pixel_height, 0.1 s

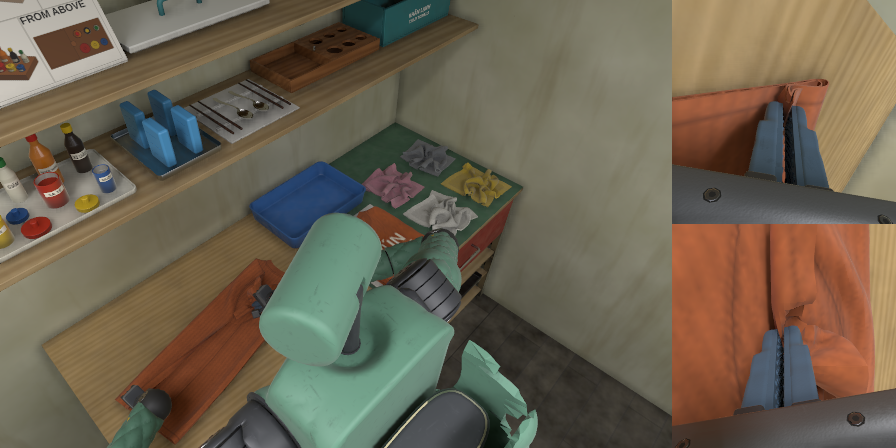R -272 1410 1015, -59 72 37, -61 -70 38, 3. L -598 1414 662, -58 72 38, -61 -69 38, 4. Base. Camera 1440, 0 71 71, 100 0 0

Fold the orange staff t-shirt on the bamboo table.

R256304028501500501497 L133403024501500502499
